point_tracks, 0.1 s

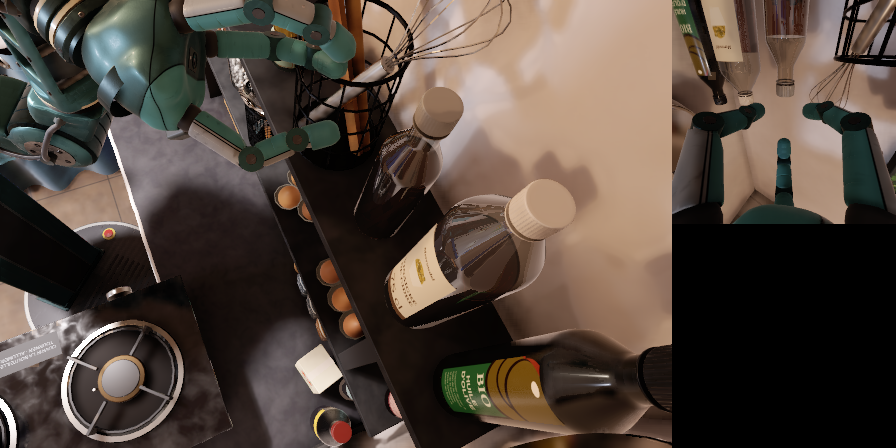R -7 -102 312, 99 13 9, 14 -98 -14, 52, tips 0 -35 152, 29 17 152, -29 17 152. Camera 1093, 13 -35 -93
0: (153.6, 53.5, 0.302)
1: (318.7, 131.2, 0.318)
2: (332.4, 28.4, 0.307)
3: (0.000, -0.035, 0.152)
4: (0.029, 0.017, 0.152)
5: (-0.029, 0.017, 0.152)

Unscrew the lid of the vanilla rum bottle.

0: (213.5, 47.6, 0.315)
1: (363.6, 135.0, 0.326)
2: (386.5, 36.0, 0.316)
3: (0.000, -0.035, 0.153)
4: (0.029, 0.018, 0.153)
5: (-0.029, 0.018, 0.153)
